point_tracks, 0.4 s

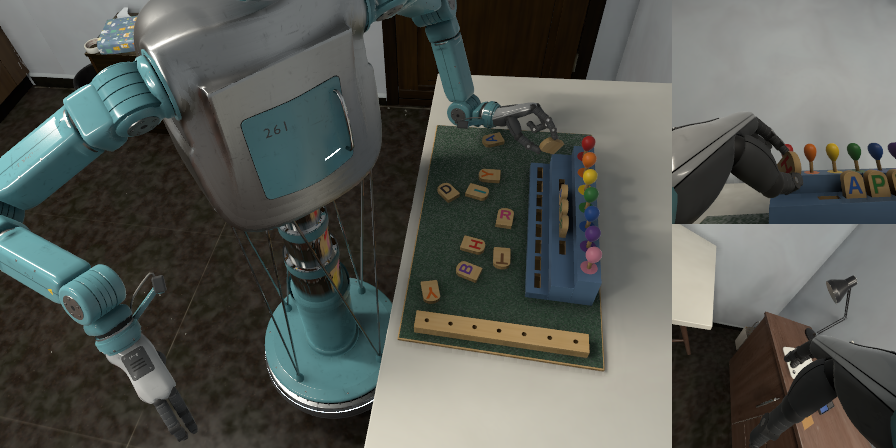R -258 280 914, 12 62 77, 52 62 -58, 96, tips 15 -12 123, 21 106 124, 4 106 125. L 483 -191 1320, 54 80 -26, -61 58 54, 19, tips 15 -23 124, 16 -69 126, 7 -45 63. Camera 1086, -12 -62 -77
0: (145.5, 365.9, 0.822)
1: (161.2, 370.2, 0.948)
2: (187.4, 428.2, 0.880)
3: (0.015, -0.012, 0.123)
4: (0.021, 0.106, 0.124)
5: (0.004, 0.106, 0.125)
10: (511.9, 101.5, 1.350)
11: (537.4, 145.7, 1.330)
12: (551.0, 134.6, 1.309)
13: (0.015, -0.023, 0.124)
14: (0.016, -0.069, 0.126)
15: (0.007, -0.045, 0.063)

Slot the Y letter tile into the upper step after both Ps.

10: (507.1, 115.8, 1.325)
11: (546.1, 151.1, 1.295)
12: (553.0, 143.3, 1.295)
13: (0.016, -0.036, 0.121)
14: (0.017, -0.058, 0.123)
15: (0.007, -0.044, 0.063)
